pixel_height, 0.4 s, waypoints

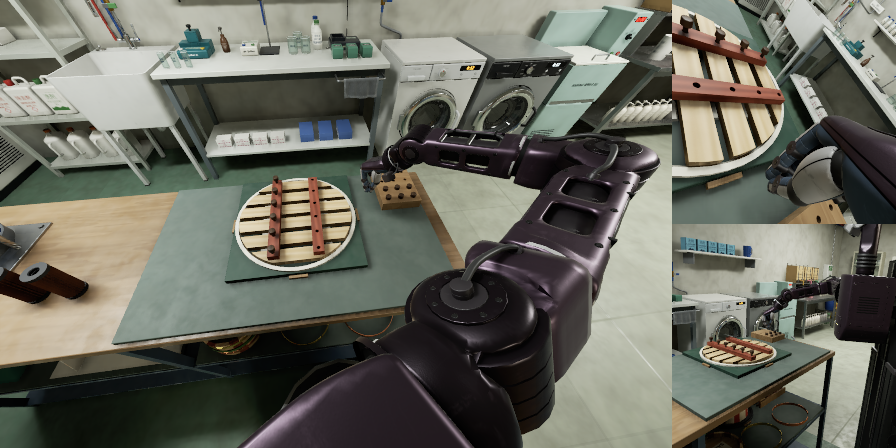R 95 442 482, 1 100 0, -70 1 72, 0, tips 13 35 104, 20 41 105, 6 42 105, -8 34 52, -18 33 48. Base. Head -38 52. Camera 570, 0 78 62, 100 0 0

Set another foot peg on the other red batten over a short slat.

R381178120501514500524t500486500i500517500m500516500r500500503l500500501 B500500500
